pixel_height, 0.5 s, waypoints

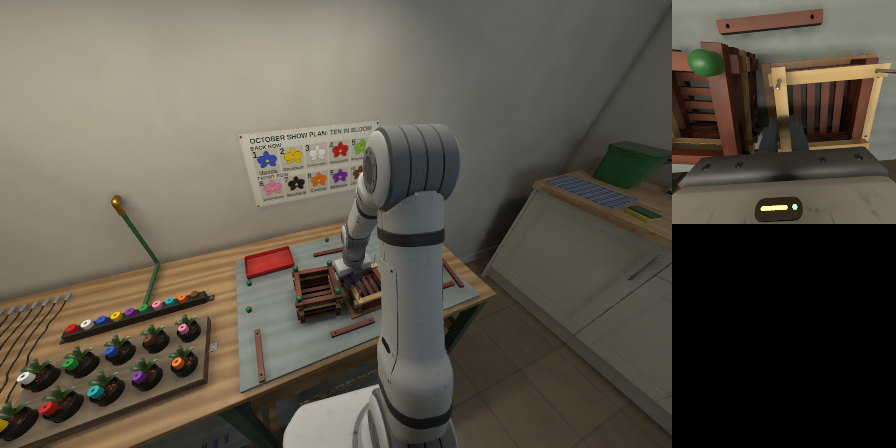R 53 640 480, 0 100 0, 93 0 36, 15. Camera 726, 0 62 79, 100 0 0

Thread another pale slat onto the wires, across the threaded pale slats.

R351283087500500500515
